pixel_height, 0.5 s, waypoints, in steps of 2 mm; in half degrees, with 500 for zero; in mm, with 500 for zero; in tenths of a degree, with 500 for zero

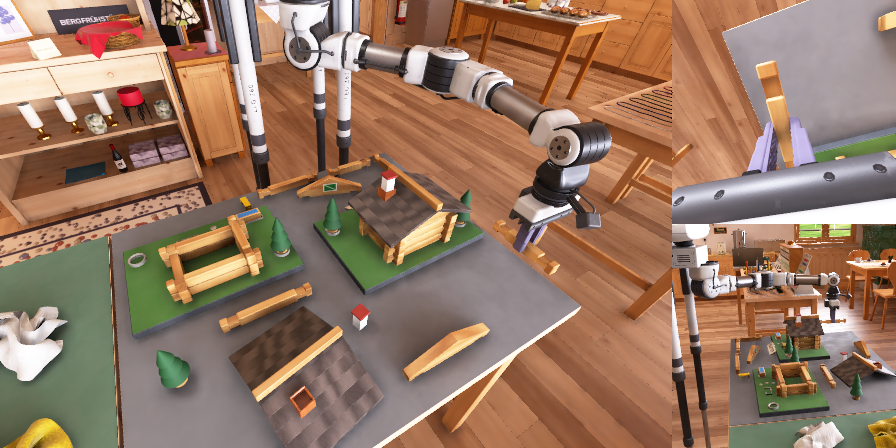R 388 481 470, 1 100 -1, -91 0 -42, 17. Base. Camera 1372, 0 67 74, 100 0 0

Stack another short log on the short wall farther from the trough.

R542210488500500500483 B500500500
